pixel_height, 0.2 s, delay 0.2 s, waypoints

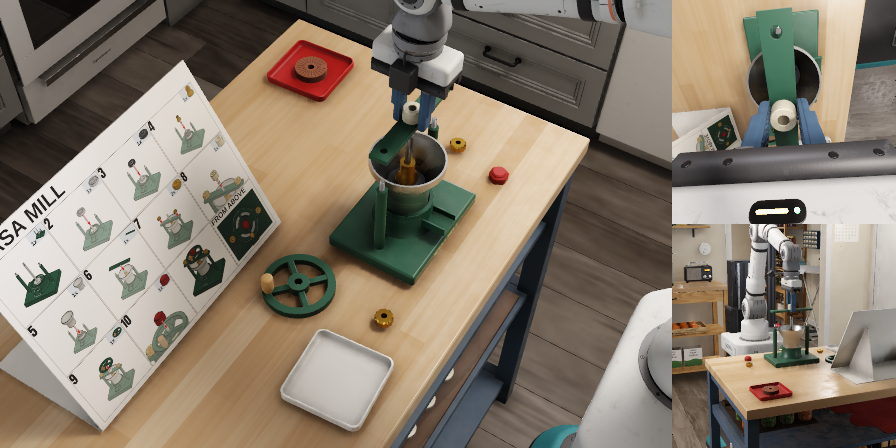R 100 885 930, -1 100 0, 84 1 -55, 28. Base. Camera 1116, 0 77 64, 100 0 0

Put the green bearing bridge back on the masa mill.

R410124214500501500488
